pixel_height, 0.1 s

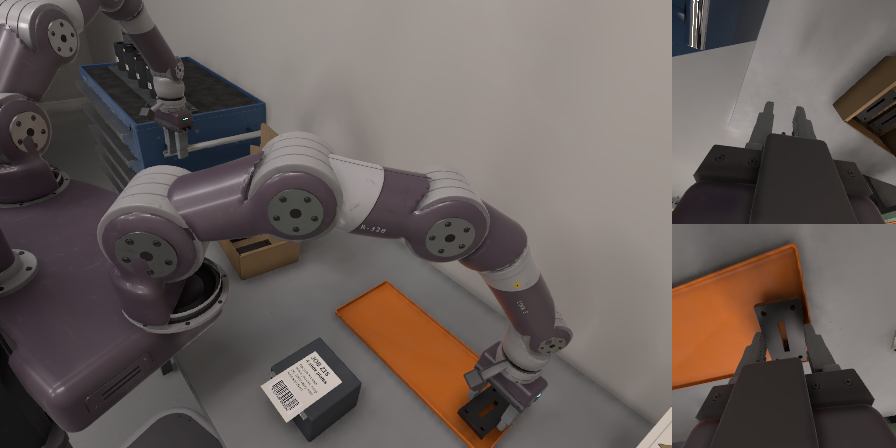R 340 648 371, 0 100 0, 56 0 -83, 55. L -394 521 1000, -1 100 -3, 84 0 -54, 30. Base. Camera 683, 6 59 81, 100 -9 0

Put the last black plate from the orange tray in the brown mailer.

R494390078500500500490 L177150162500500500500 B500500500
